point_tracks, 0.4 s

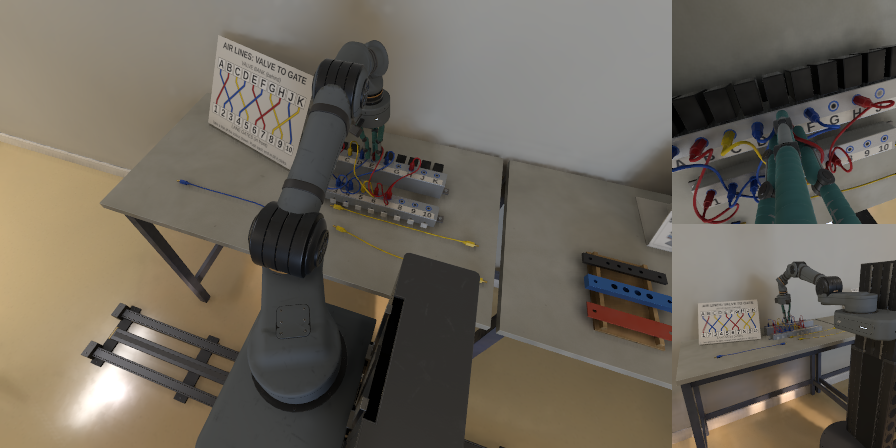R 116 -219 1015, 13 55 82, 97 -24 1, 21. Base. Camera 796, 0 -57 -82
0: (371.0, 121.2, 0.916)
1: (366.0, 154.1, 1.015)
2: (378.9, 150.9, 1.015)
base: (0.000, 0.000, 0.000)

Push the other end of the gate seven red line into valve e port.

0: (378.2, 120.1, 0.919)
1: (367.6, 153.3, 1.015)
2: (380.5, 151.5, 1.020)
